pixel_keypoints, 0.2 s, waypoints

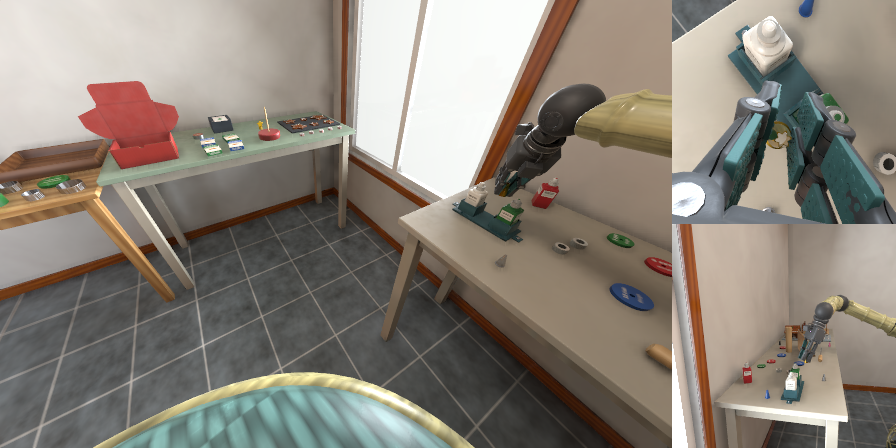R 464 -107 621, 17 43 89, 93 24 -29, 17. Base. Camera 1329, 0 -77 -64

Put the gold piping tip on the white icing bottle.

R683376558654421547665423553 B500500500
